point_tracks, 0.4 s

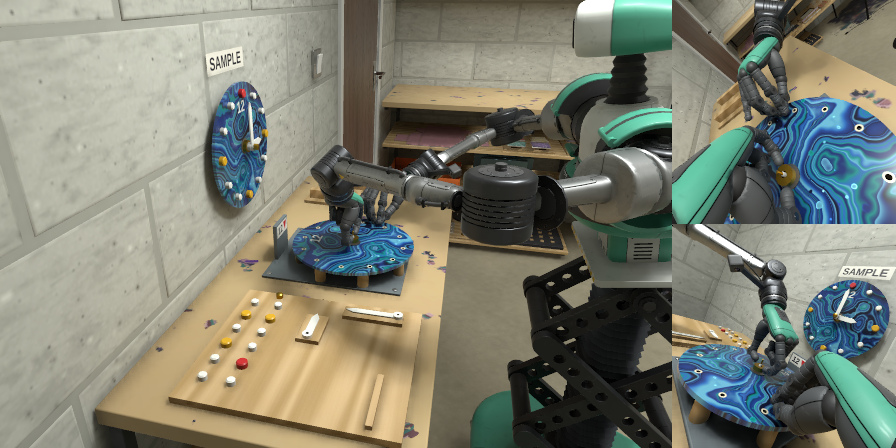R 99 -11 1145, -38 91 -15, -73 -40 -55, 0, tips 15 42 124, 22 49 125, 4 49 125, -13 50 122, -29 90 109. L 33 36 1065, -1 92 40, -26 38 -89, 17, tips 17 -25 106, 18 -69 109, 6 -45 63, -10 -43 56, -22 -42 51. Base. Camera 528, 0 -91 -42
0: (396.9, 171.4, 1.163)
1: (380.8, 219.8, 1.150)
2: (374.9, 216.3, 1.139)
3: (0.015, 0.042, 0.124)
4: (0.022, 0.049, 0.125)
5: (0.004, 0.049, 0.125)
6: (-0.013, 0.050, 0.122)
7: (-0.029, 0.090, 0.109)
10: (351.5, 186.8, 1.017)
11: (348.2, 243.3, 1.049)
12: (352.2, 236.2, 1.082)
13: (0.017, -0.025, 0.106)
14: (0.018, -0.069, 0.109)
15: (0.006, -0.045, 0.063)
16: (-0.010, -0.043, 0.056)
17: (-0.022, -0.042, 0.051)
base: (0.000, 0.000, 0.000)

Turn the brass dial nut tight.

0: (396.2, 173.7, 1.166)
1: (380.6, 222.2, 1.153)
2: (374.6, 218.7, 1.142)
3: (0.015, 0.047, 0.121)
4: (0.021, 0.043, 0.123)
5: (0.004, 0.047, 0.125)
6: (-0.013, 0.049, 0.121)
7: (-0.028, 0.090, 0.109)
10: (351.7, 187.3, 1.016)
11: (355.4, 243.4, 1.050)
12: (346.8, 236.4, 1.081)
14: (0.017, -0.070, 0.107)
15: (0.006, -0.045, 0.069)
16: (-0.010, -0.041, 0.060)
17: (-0.022, -0.041, 0.054)
